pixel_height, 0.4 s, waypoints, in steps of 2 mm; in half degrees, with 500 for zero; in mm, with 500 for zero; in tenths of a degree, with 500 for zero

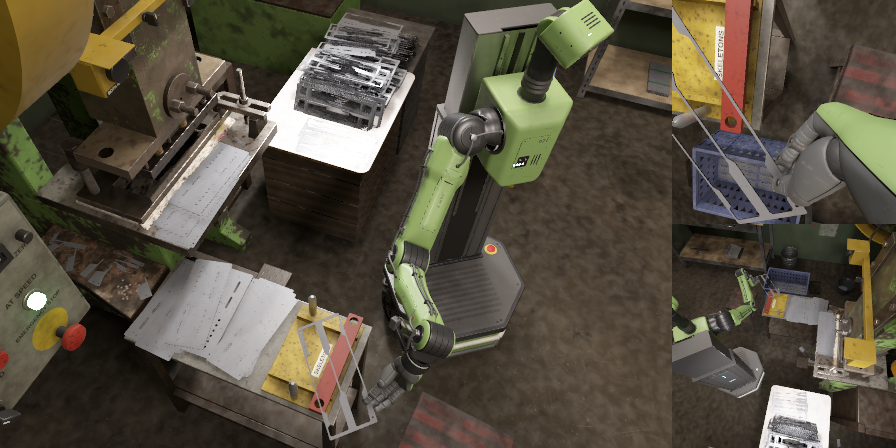R 89 1188 411, -72 38 -58, 24 92 31, 0, tips 15 41 123, 22 52 125, 4 51 125, -12 44 120. Base. Camera 1978, 1 79 61, 100 -1 0

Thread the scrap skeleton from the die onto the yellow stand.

R339388386501534499501t496523489i498480489m500497499r501498499 B500500500
